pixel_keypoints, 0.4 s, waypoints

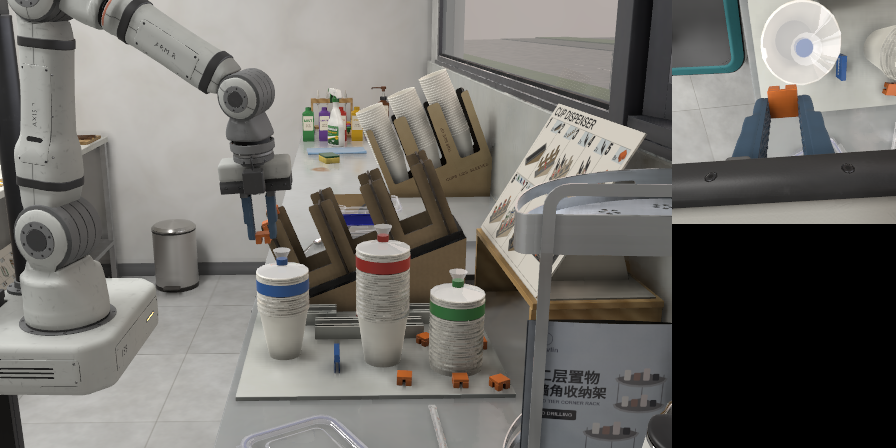R -120 11 1204, 7 93 35, 100 -7 -1, 23. Camera 573, -1 -96 -26

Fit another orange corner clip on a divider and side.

R433351600443449597453445597
